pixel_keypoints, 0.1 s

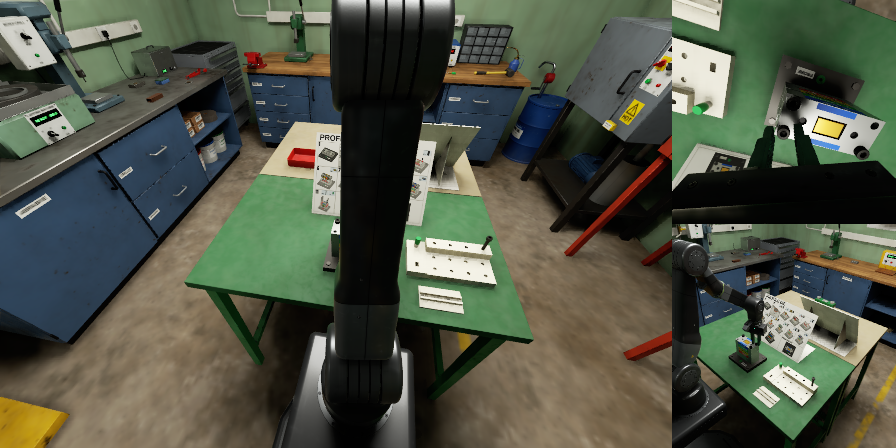R 113 -2 760, 0 70 71, -98 14 -14, 24. Base. Camera 1538, 0 -71 -70

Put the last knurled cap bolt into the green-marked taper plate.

R547439475549487480535491475 B500500500
